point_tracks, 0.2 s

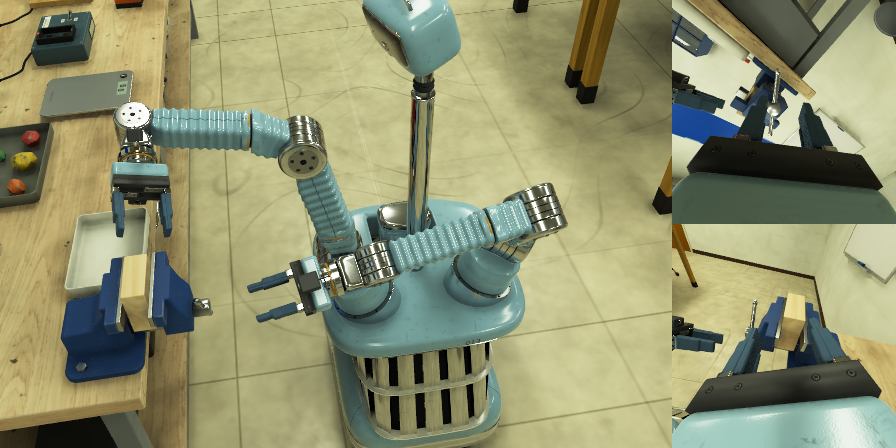R -326 6 1155, 22 83 -51, -91 -1 -42, 67. L -138 141 1221, -95 30 -7, 31 92 -24, 45. Camera 1861, -4 -71 -70
0: (137.7, 170.3, 1.216)
1: (169.0, 226.6, 1.173)
2: (116.4, 226.3, 1.137)
10: (321.7, 280.9, 1.230)
11: (263.3, 318.9, 1.213)
12: (253.0, 284.5, 1.229)

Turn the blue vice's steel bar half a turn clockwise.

0: (137.7, 176.9, 1.214)
1: (165.5, 227.8, 1.152)
2: (111.9, 232.0, 1.133)
10: (307.8, 288.5, 1.235)
11: (246.3, 320.7, 1.212)
12: (239.1, 287.0, 1.227)
